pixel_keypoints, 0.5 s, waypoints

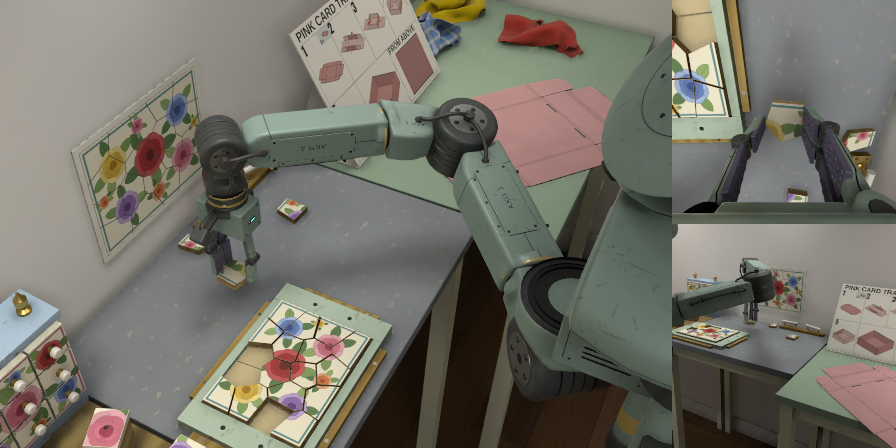R -164 68 1276, 0 73 68, -87 -33 37, 47. Base. Camera 976, -1 -74 -67

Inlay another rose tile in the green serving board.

R395577411404682407402636426 B500500500
